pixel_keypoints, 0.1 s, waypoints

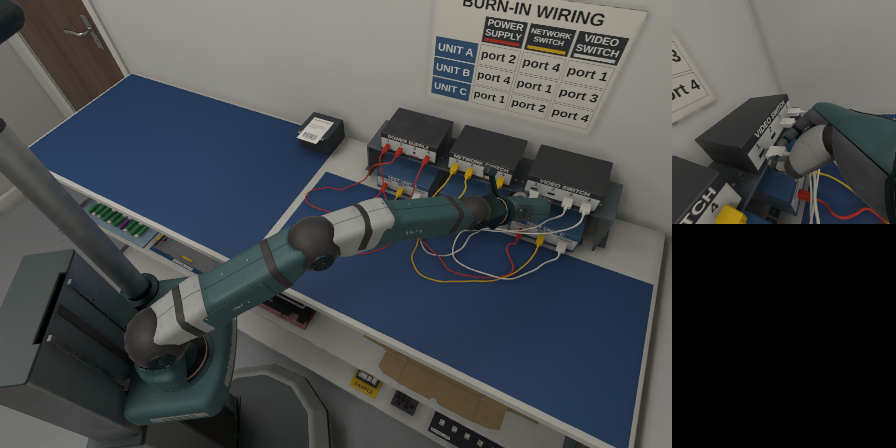R 479 -65 1011, 43 -29 85, 89 29 -35, 8, tips 16 31 124, 16 63 126, 6 45 62. Base. Camera 1819, -10 -61 -78

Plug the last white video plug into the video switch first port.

R693480497691458495699462498t501506499i501493498m500500500 B500500500
